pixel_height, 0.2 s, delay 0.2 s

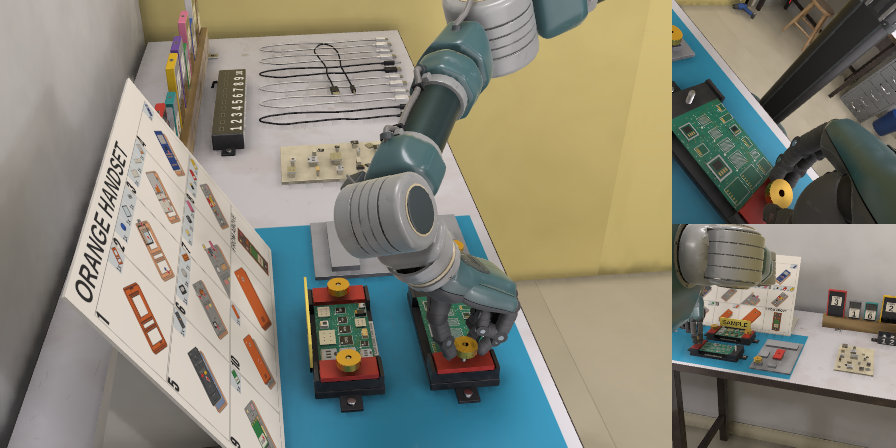R 125 566 642, 0 100 -1, 92 1 40, 18, tips 15 30 124, 23 62 125, 7 64 125, -11 43 56, -23 42 51. Base. Camera 616, -1 54 84, 100 2 0

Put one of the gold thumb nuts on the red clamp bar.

R463345045500500500485t501508498i499496499m499495497r500500500l501500500
